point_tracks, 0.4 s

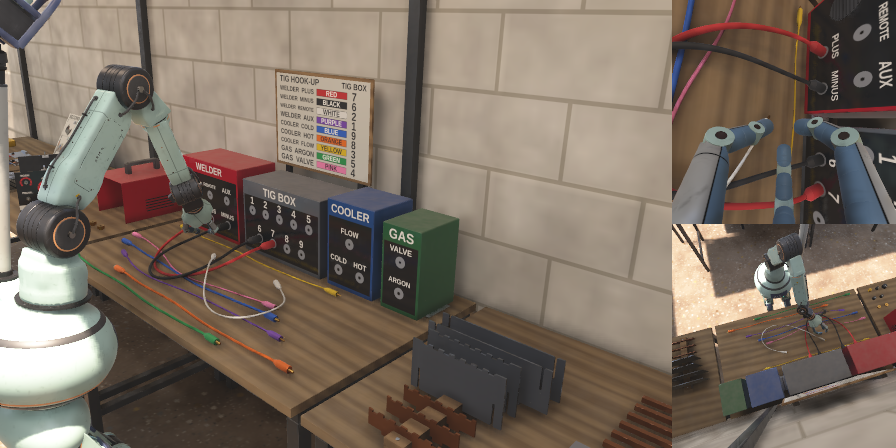R -418 10 1965, 1 42 91, 87 -45 20, 28, tips 0 -23 147, 19 11 146, -19 11 146. Base. Camera 782, 1 -94 -33
0: (195.0, 209.4, 1.857)
1: (196.1, 229.6, 1.961)
2: (210.1, 222.7, 1.970)
3: (0.000, -0.023, 0.147)
4: (0.019, 0.011, 0.146)
5: (-0.019, 0.011, 0.146)
base: (0.000, 0.000, 0.000)

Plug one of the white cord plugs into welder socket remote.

0: (209.6, 218.6, 1.813)
1: (203.0, 241.5, 1.906)
2: (216.2, 233.6, 1.927)
